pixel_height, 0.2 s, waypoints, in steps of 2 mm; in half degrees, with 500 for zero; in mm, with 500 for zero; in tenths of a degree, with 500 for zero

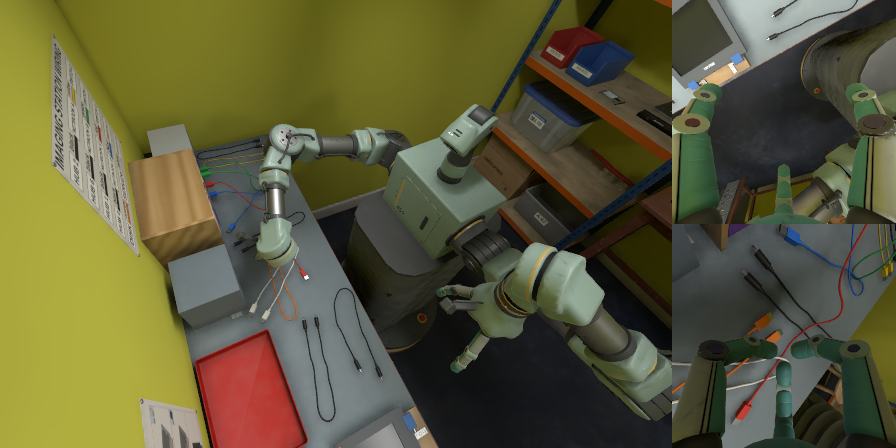R -129 835 489, -19 83 53, 66 -28 69, 18, tips 0 -17 133, 15 9 133, -15 8 133. L 316 589 172, 0 100 0, -50 0 87, 142, tips 0 82 147, 71 -41 147, -71 -41 147. Base. Camera 1714, 7 82 56, 100 -9 0

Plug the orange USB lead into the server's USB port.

R272246432500504500499t500500500i500500500m500500500 L468326563500500500500 B500500500
